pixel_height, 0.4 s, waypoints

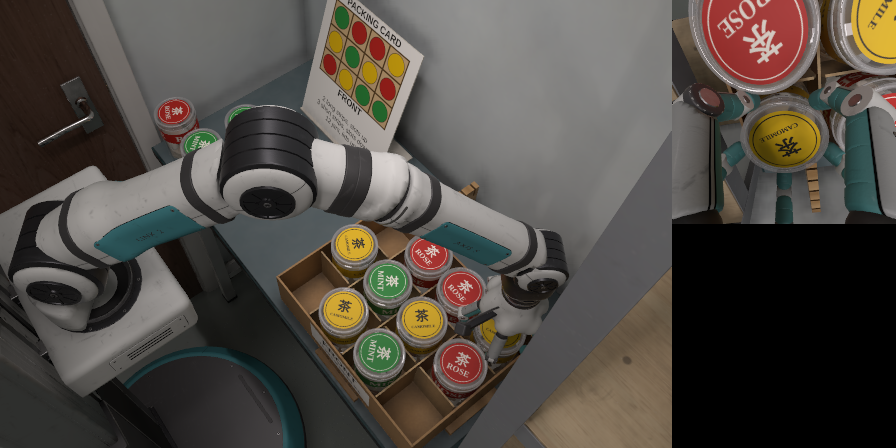R 259 1009 402, 0 100 1, 45 -1 90, 85, tips 0 -50 146, 48 -15 147, 30 42 147, -30 41 147, -48 -16 147. Base. Camera 1155, -2 85 52, 100 2 0

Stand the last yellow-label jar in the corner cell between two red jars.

R503326157500499500510t500494500i507497500m504505500r496505500l494498500 B500500500
